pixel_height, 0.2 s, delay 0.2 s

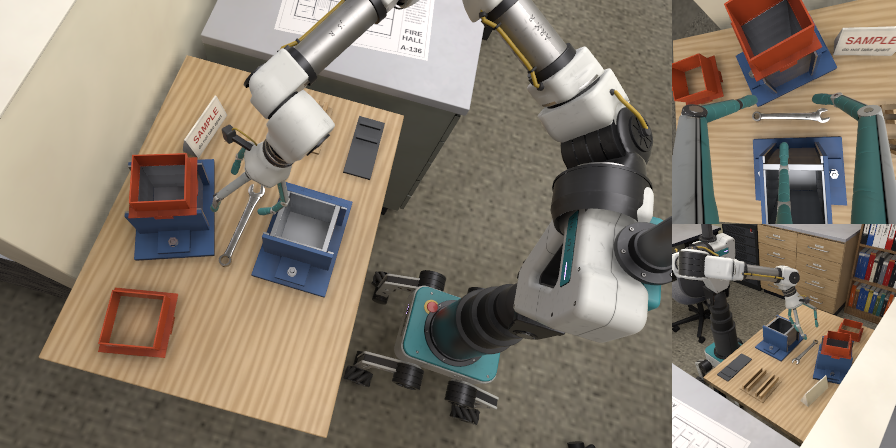R -117 841 373, -43 91 0, 70 33 63, 97, tips 0 -52 200, 48 27 200, -49 28 200. Base. Camera 987, 9 93 35, 100 -10 0

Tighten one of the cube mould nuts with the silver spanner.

R237198132483535500464t500520473i483490482m516490487 B500500500
